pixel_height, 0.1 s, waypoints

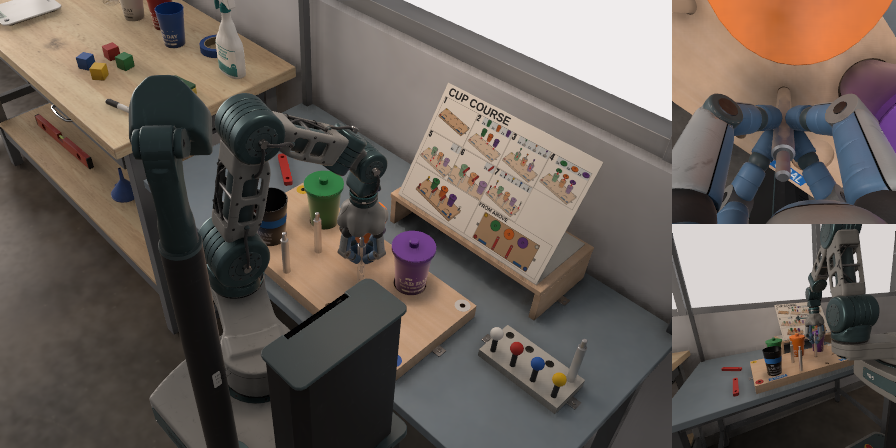R 55 1128 1126, 0 100 0, 67 0 -74, 12, tips 0 -16 156, 15 0 155, 0 16 155, -16 0 155. Base. Camera 1226, 0 68 74, 100 0 0

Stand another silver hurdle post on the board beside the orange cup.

R361253096500499500488t500511495i483500491m500483491r517500491 B500500500
